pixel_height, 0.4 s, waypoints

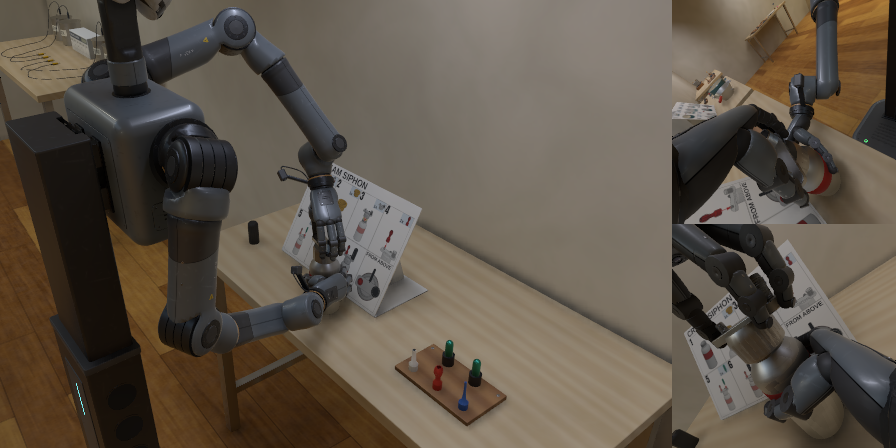R -43 919 1377, -30 29 91, 95 1 31, 63, tips 17 6 123, 27 85 124, 6 86 124, -16 90 121. L -43 818 1360, -1 100 1, -28 -1 96, 86, tips 17 8 123, 27 -85 125, 6 -103 124, -17 -91 121. Base. Camera 1010, -1 49 87, 100 1 0

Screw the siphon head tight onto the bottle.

R322273090500498499485t499526498i501484500m499492499r499492500 L321243192500499500485t493474503i504501501m499517501r500501500 B500500500
